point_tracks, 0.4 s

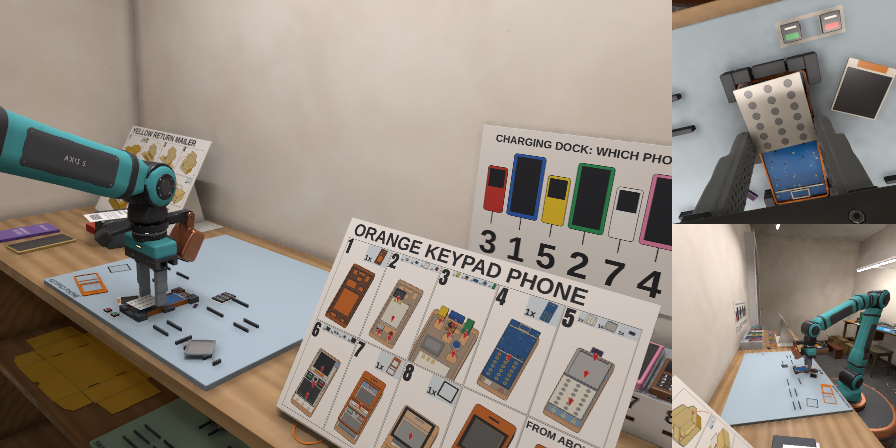R -360 139 1071, -5 96 28, -76 -22 61, 46. Base. Camera 496, 5 -96 -28
0: (148.9, 235.8, 1.037)
1: (161.3, 299.0, 1.050)
2: (142.7, 288.9, 1.091)
base: (0.000, 0.000, 0.000)

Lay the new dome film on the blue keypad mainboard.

0: (142.7, 240.9, 1.023)
1: (160.6, 301.4, 1.052)
2: (144.5, 290.0, 1.092)
